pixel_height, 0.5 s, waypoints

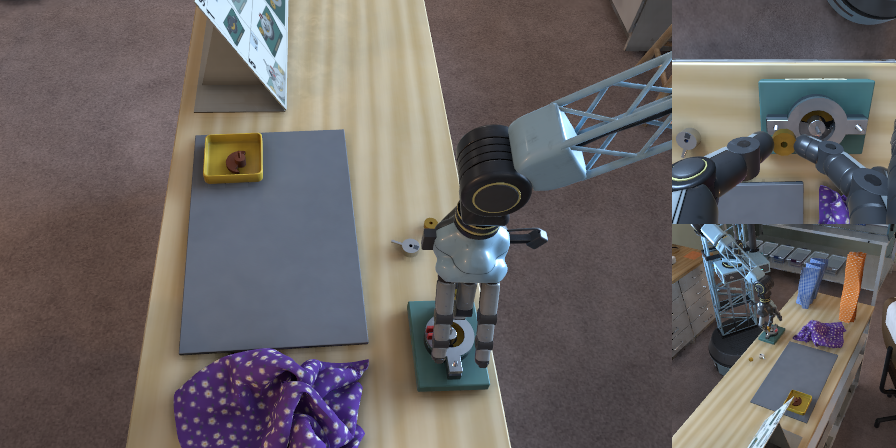R 193 850 517, 0 100 1, -1 1 -100, 18, tips 0 -22 176, 30 107 171, 0 19 178, -30 100 175. Camera 952, 1 80 60, 100 -2 0

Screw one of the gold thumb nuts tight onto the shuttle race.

R460330112499381499485t500510497i500501500m500487495r500500500
